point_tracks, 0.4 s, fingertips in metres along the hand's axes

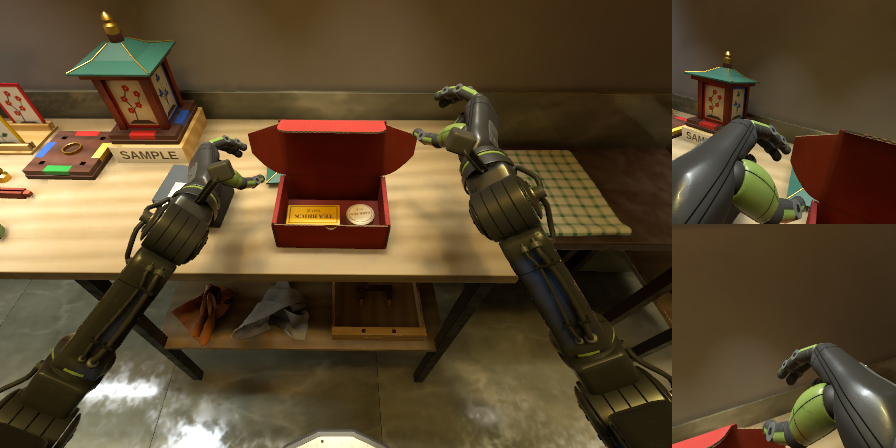R 159 -177 543, -48 -34 81, 58 -82 0, 52, tips 15 13 125, 23 80 125, 6 80 125, -10 40 66, -21 39 60. L -162 -110 605, 50 -16 85, 58 79 -19, 53, tips 15 -13 124, 24 -80 125, 6 -80 125, -10 -40 66, -21 -39 59. Base. Head 0 50. Camera 538, 0 -64 -77
0: (494.7, 122.7, 0.446)
1: (418.5, 133.2, 0.543)
2: (443.7, 97.8, 0.543)
3 thumb: (0.015, 0.013, 0.125)
4 index: (0.023, 0.080, 0.125)
5 middle: (0.006, 0.080, 0.125)
6 ring: (-0.010, 0.040, 0.066)
7 little: (-0.021, 0.039, 0.060)
10: (190.2, 163.8, 0.503)
11: (257.6, 178.4, 0.599)
12: (236.7, 148.4, 0.612)
13 thumb: (0.015, -0.013, 0.124)
14 index: (0.024, -0.080, 0.125)
15 middle: (0.006, -0.080, 0.125)
16 ring: (-0.010, -0.040, 0.066)
17 little: (-0.021, -0.039, 0.059)
base: (0.000, 0.000, 0.000)
head: (-0.001, 0.873)

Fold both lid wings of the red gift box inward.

0: (498.8, 116.0, 0.494)
1: (426.6, 133.9, 0.589)
2: (451.0, 109.4, 0.605)
3 thumb: (0.015, 0.014, 0.125)
7 little: (-0.021, 0.039, 0.059)
10: (173.1, 135.0, 0.520)
11: (242.8, 154.1, 0.612)
12: (220.1, 131.6, 0.635)
14 index: (0.024, -0.081, 0.125)
